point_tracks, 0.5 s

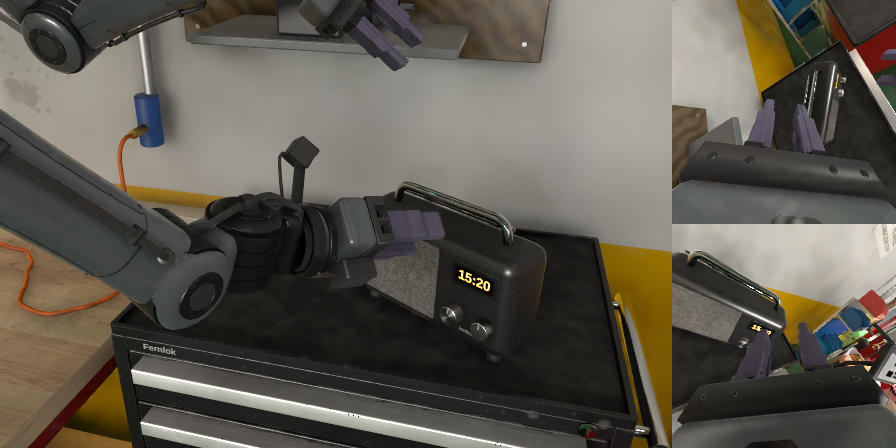R 86 11 670, 82 -3 56, 51 -39 -77, 38. L 80 -209 742, 75 59 30, -55 81 -21, 27. Base. Camera 523, 1 -89 -45
0: (321.9, 238.7, 0.602)
1: (399.9, 243.4, 0.692)
2: (432.9, 222.8, 0.648)
10: (325.7, -25.2, 0.706)
11: (391.6, 61.7, 0.737)
12: (412.7, 32.0, 0.747)
base: (0.000, 0.000, 0.000)

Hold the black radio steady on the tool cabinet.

0: (321.9, 282.5, 0.623)
1: (397.6, 281.5, 0.713)
2: (429.4, 264.1, 0.669)
10: (325.6, 20.4, 0.728)
11: (389.5, 102.9, 0.759)
12: (410.0, 73.6, 0.769)
